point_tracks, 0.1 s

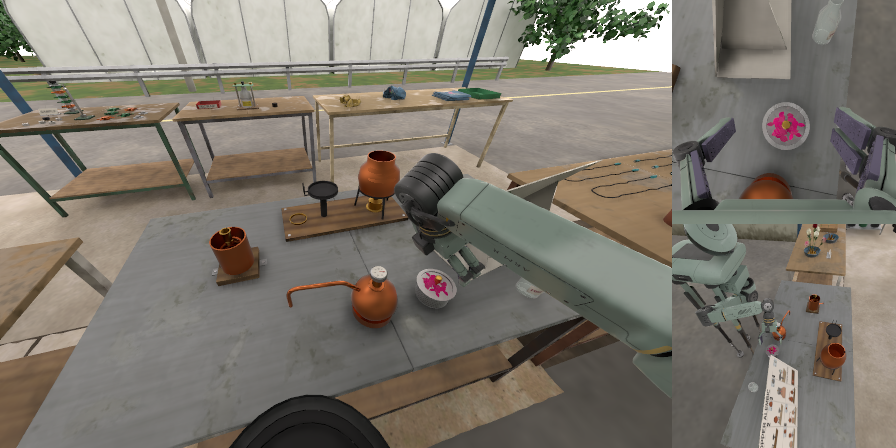R 243 73 496, 46 52 72, 43 58 -69, 112. Base. Head -15 40. Camera 1325, 0 -77 -64
0: (437.7, 229.2, 0.409)
1: (423.8, 237.3, 0.541)
2: (470.1, 278.7, 0.450)
base: (0.000, 0.000, 0.000)
head: (-0.262, 0.698)

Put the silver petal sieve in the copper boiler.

0: (437.6, 233.9, 0.413)
1: (424.1, 241.3, 0.545)
2: (469.6, 283.2, 0.453)
